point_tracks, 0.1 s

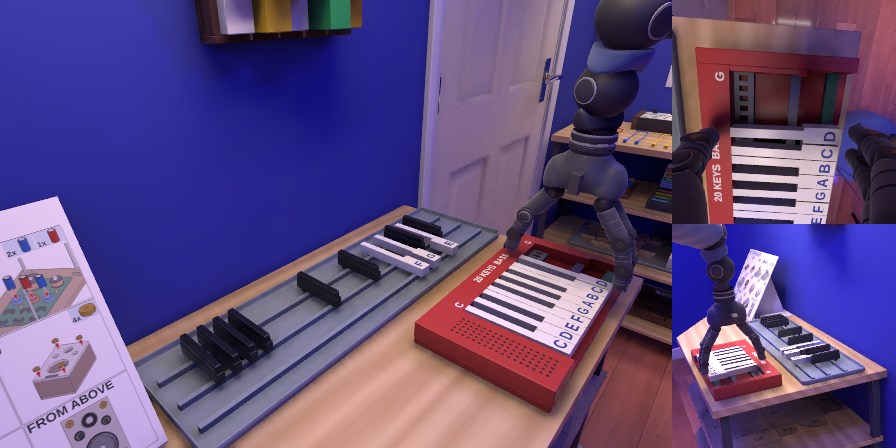R 375 52 716, 1 90 43, 73 28 -62, 150, tips 0 -87 178, 15 85 179, -15 86 179. Base. Camera 438, -3 -90 -43
0: (580.8, 185.8, 0.664)
1: (513.0, 238.8, 0.768)
2: (623.4, 273.1, 0.663)
3: (0.000, -0.087, 0.178)
4: (0.015, 0.085, 0.179)
5: (-0.015, 0.086, 0.179)
base: (0.000, 0.000, 0.000)

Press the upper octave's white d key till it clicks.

0: (558.3, 175.9, 0.686)
1: (495.1, 228.4, 0.792)
2: (600.5, 260.2, 0.685)
3: (0.000, -0.088, 0.177)
4: (0.015, 0.087, 0.178)
5: (-0.015, 0.087, 0.178)
